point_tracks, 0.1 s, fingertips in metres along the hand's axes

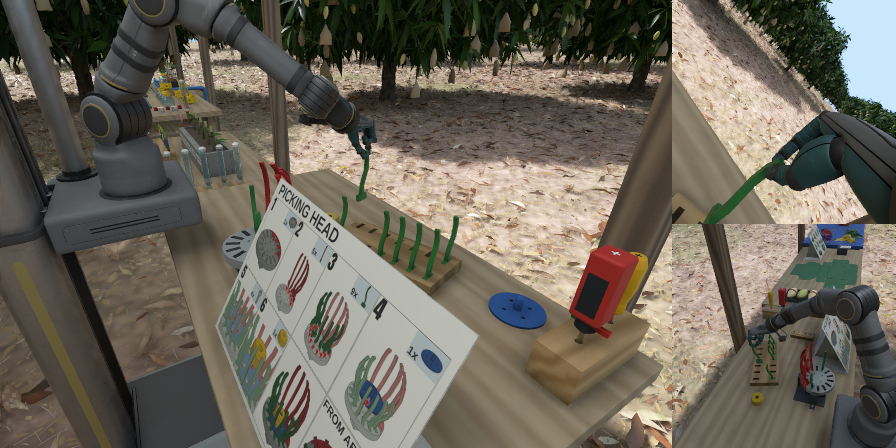R 71 -169 862, 23 73 64, 65 -60 46, 0, tips 13 31 105, 13 46 106, 5 36 56. Base. Camera 479, 0 -89 -46
0: (355.2, 103.8, 0.785)
1: (362.5, 153.7, 0.857)
2: (367.7, 149.4, 0.866)
3 thumb: (0.013, 0.031, 0.105)
4 index: (0.013, 0.046, 0.106)
5 middle: (0.005, 0.036, 0.056)
base: (0.000, 0.000, 0.000)

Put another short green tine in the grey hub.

0: (348.3, 74.1, 0.722)
1: (356.1, 130.7, 0.795)
2: (361.7, 126.3, 0.804)
3 thumb: (0.014, 0.040, 0.102)
4 index: (0.015, 0.038, 0.102)
5 middle: (0.005, 0.037, 0.054)
